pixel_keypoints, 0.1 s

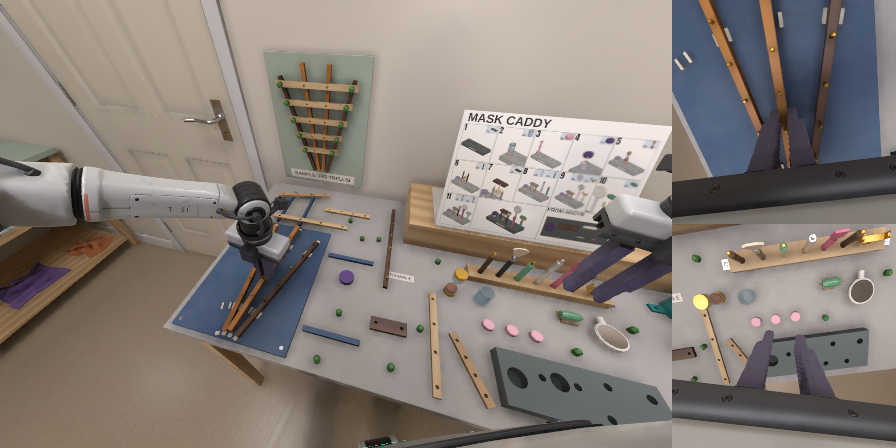R 430 110 385, 0 70 71, 86 36 -36, 30. L -187 132 597, -12 66 74, 93 33 -14, 11. Base. Head -7 45. Camera 547, 0 -71 -71

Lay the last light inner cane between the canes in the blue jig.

R818527500 L425534503434574504426571501 B500500500
